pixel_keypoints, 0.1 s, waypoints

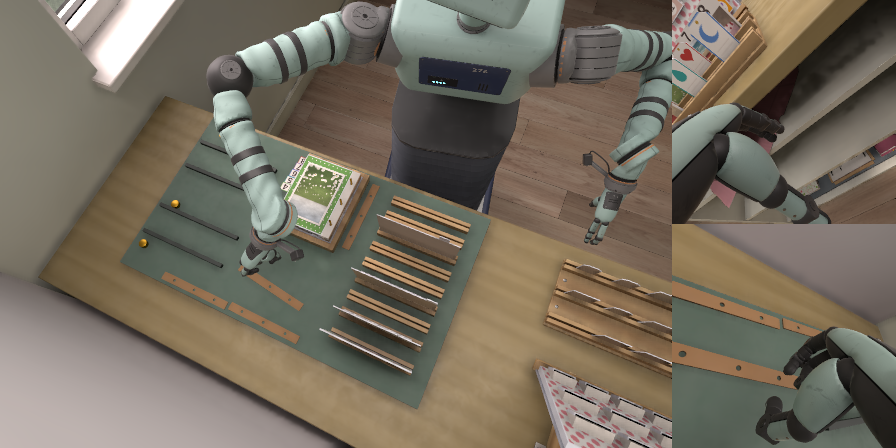R -165 99 1066, 20 32 93, -87 49 2, 16, tips 14 19 90, 14 59 91, 5 36 62. L 632 -5 1136, 10 37 92, 26 -91 33, 81, tips 13 10 103, 18 -89 104, 3 -90 105. Base. Camera 1832, -10 -37 -92

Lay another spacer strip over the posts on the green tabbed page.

R412552494435561499421579494t500501500i500501500m500501501 L774466500753469500750523500 B500500500
